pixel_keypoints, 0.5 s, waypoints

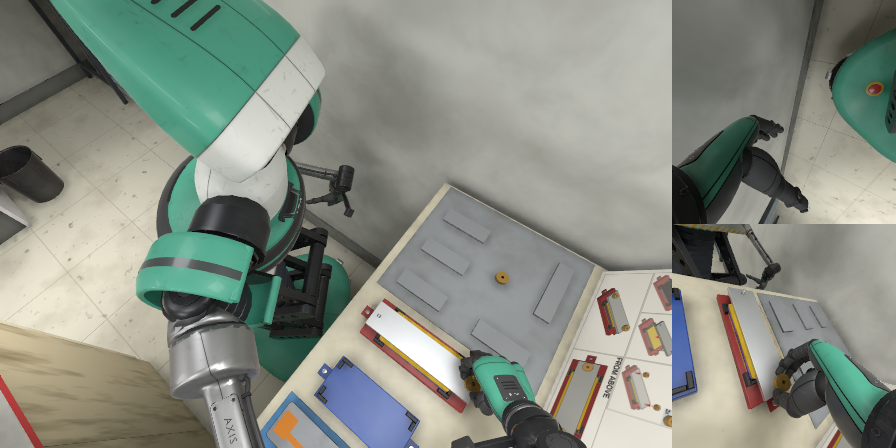R 245 290 583, 3 52 86, -2 -86 52, 19, tips 14 30 123, 24 62 124, 6 65 124, -10 40 62, -21 40 56. L -57 -79 1175, -77 25 59, -60 3 -80, 96, tips 15 12 123, 21 -106 124, 4 -106 125, -13 -107 122, -28 -104 102. Base. Camera 1574, -4 -51 -86

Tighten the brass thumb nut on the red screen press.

R659726501629743514638730490t504521494i498490497m499489496r500501496l500501496 L509451500 B500500500
